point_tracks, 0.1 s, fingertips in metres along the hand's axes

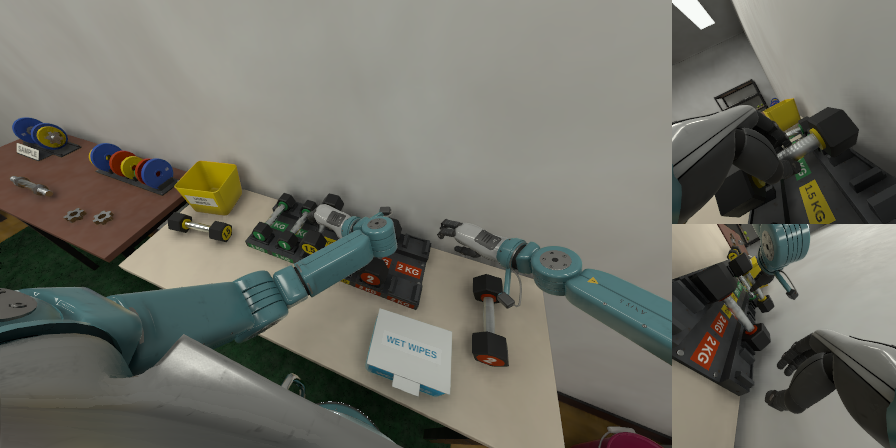R 297 45 633, -5 13 99, -71 -71 6, 36, tips 15 21 124, 21 72 125, 4 72 125. L -39 -4 699, -27 19 94, 83 54 13, 15, tips 16 -29 125, 21 -61 124, 4 -58 125. Base. Head 23 49. Camera 621, 0 -66 -75
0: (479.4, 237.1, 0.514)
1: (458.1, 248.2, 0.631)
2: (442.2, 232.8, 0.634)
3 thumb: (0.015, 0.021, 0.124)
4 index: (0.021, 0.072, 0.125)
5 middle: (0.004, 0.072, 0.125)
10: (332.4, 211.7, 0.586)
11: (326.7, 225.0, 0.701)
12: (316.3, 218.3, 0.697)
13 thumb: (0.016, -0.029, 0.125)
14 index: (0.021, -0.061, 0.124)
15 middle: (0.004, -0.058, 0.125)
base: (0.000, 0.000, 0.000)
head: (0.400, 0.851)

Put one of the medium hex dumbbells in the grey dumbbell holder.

0: (479.5, 237.4, 0.512)
1: (458.0, 248.4, 0.630)
2: (442.1, 232.9, 0.633)
3 thumb: (0.015, 0.020, 0.124)
5 middle: (0.004, 0.073, 0.125)
10: (332.8, 214.3, 0.590)
11: (325.4, 225.4, 0.705)
12: (319.3, 221.5, 0.702)
13 thumb: (0.018, -0.057, 0.115)
14 index: (0.020, -0.048, 0.119)
15 middle: (0.004, -0.051, 0.122)
